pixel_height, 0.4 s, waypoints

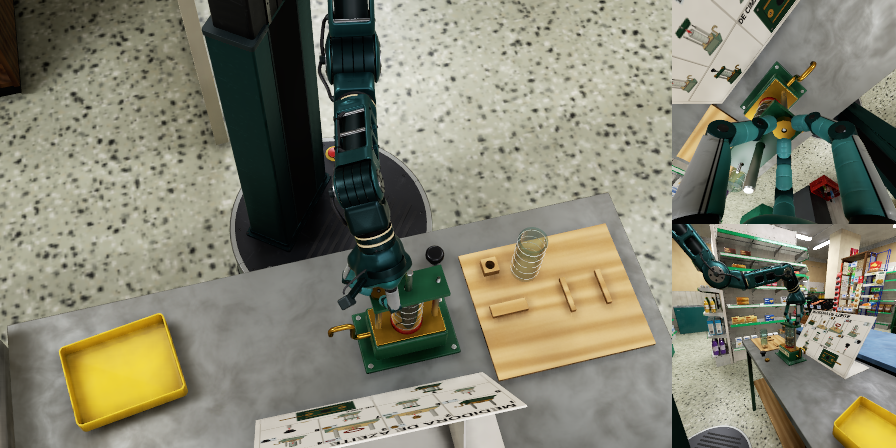R 18 1444 666, 0 100 0, -43 0 90, 20, tips 0 -19 150, 16 9 151, -15 9 150. Base. Camera 1668, -3 88 48, 100 4 0

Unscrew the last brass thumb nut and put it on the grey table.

R378289224500397500485t500520489i471484480m527485481 B500500500
